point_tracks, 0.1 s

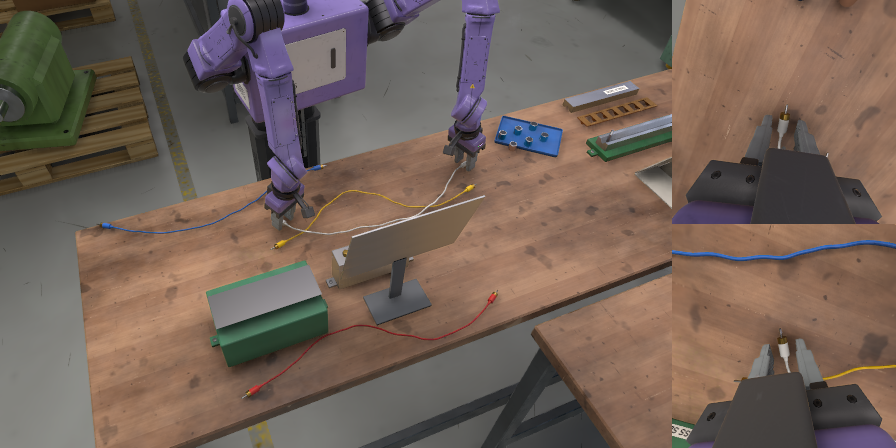R -139 -12 1395, -13 56 82, 62 -60 51, 34. L 369 -179 1532, 15 55 82, 62 59 -51, 34. Base. Camera 1069, -1 -65 -76
0: (284.3, 190.3, 1.297)
1: (274.8, 224.6, 1.382)
2: (288.6, 212.3, 1.409)
10: (466.1, 131.6, 1.434)
11: (470.9, 165.7, 1.518)
12: (456.9, 155.7, 1.546)
base: (0.000, 0.000, 0.000)

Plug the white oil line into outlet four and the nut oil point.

0: (284.2, 191.0, 1.299)
1: (274.6, 225.1, 1.384)
2: (288.5, 212.9, 1.411)
10: (465.8, 132.2, 1.436)
11: (470.7, 166.2, 1.520)
12: (456.7, 156.2, 1.548)
